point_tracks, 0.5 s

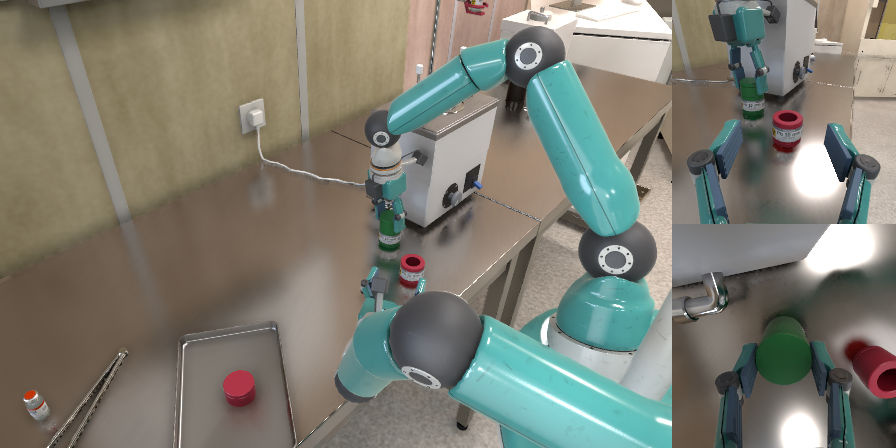R 121 -11 1096, 13 74 66, 60 47 -64, 49. L 116 104 916, 35 -56 75, 94 21 -29, 78. Camera 710, 0 -80 -60
0: (385.7, 175.1, 1.016)
1: (378.8, 211.1, 1.118)
2: (399.5, 225.4, 1.074)
10: (378.4, 324.1, 0.826)
11: (422.5, 284.6, 0.902)
12: (371.7, 272.2, 0.930)

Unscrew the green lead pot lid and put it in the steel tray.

0: (389.1, 149.9, 0.969)
1: (382.2, 190.7, 1.068)
2: (401.7, 202.4, 1.031)
10: (378.3, 324.1, 0.826)
11: (422.2, 284.6, 0.903)
12: (371.5, 272.2, 0.930)
